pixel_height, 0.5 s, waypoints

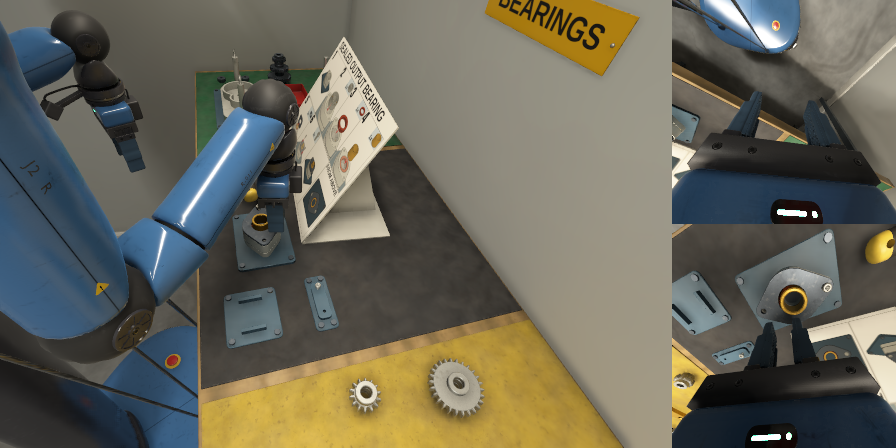R -72 460 453, 0 100 0, -8 0 100, 24. L -386 439 588, 0 100 0, -65 0 76, 60. Base. Camera 537, 6 71 70, 100 -9 0

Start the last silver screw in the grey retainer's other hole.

R317273054500432500500 L129155099 B500500500
